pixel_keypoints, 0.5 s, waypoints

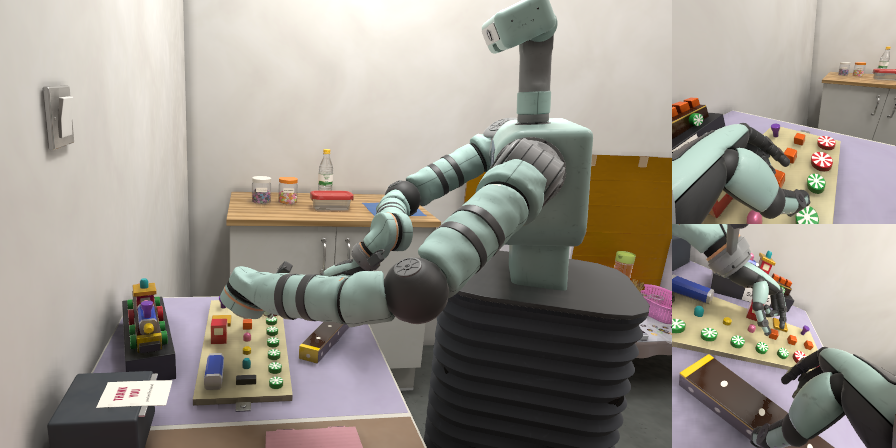R -10 174 1051, -15 99 4, -92 -15 36, 37, tips 13 5 105, 13 73 106, 5 37 63. L -153 176 1038, 36 54 76, 80 23 -55, 20, tips 13 -17 104, 13 -62 105, 5 -37 63. Base. Camera 517, 5 -96 -27

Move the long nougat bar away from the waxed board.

R502566511505656512482648510t500500500i500500500m500500500 L393588500432634499416623502t500500500i500499500m500500500 B500500500
